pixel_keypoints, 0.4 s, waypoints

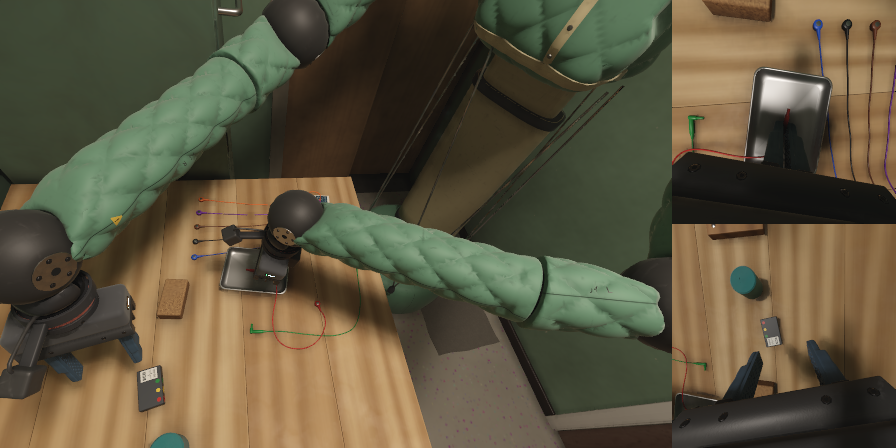R -311 185 443, -9 75 66, -91 20 -35, 60. L -152 94 663, -44 50 75, 9 -81 58, 4. Camera 636, 19 -56 -81

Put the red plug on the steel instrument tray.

R231627499 L443528498427554506422582490
